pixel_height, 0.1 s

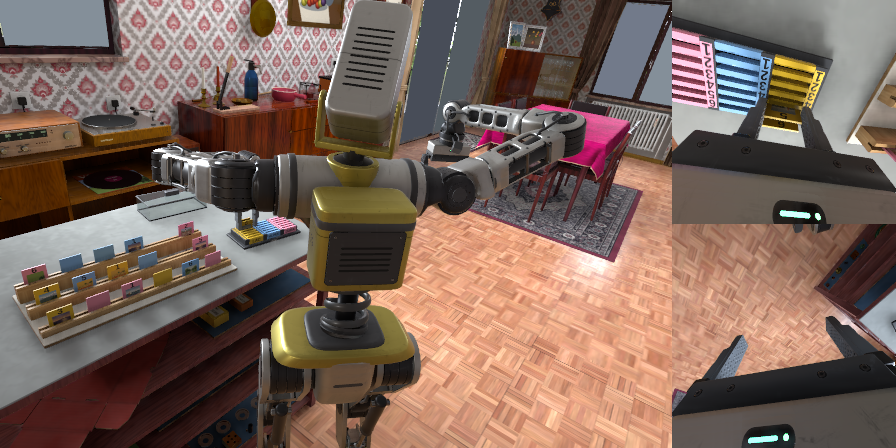R 352 414 1164, 0 100 0, -98 0 -19, 110. L -222 636 1222, 0 100 0, -75 0 -67, 47. Base. Camera 684, 5 44 89, 99 -10 0

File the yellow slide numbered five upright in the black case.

R440182270 L246223047500500500515 B500500500
